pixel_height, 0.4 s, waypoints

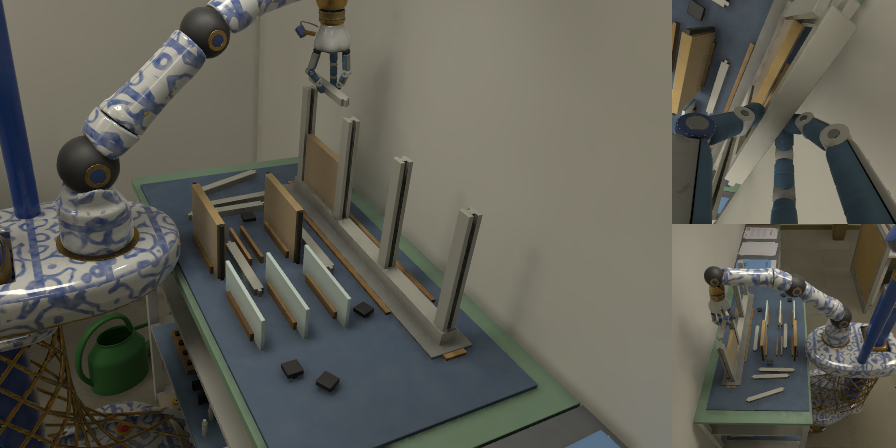R 34 467 1416, 10 99 5, 89 -11 44, 11, tips 0 -28 146, 4 4 146, -5 3 146. Base. Camera 818, 5 51 86, 100 -9 0

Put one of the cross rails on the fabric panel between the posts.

R335085350500499499522t500532484i465478463m534480465
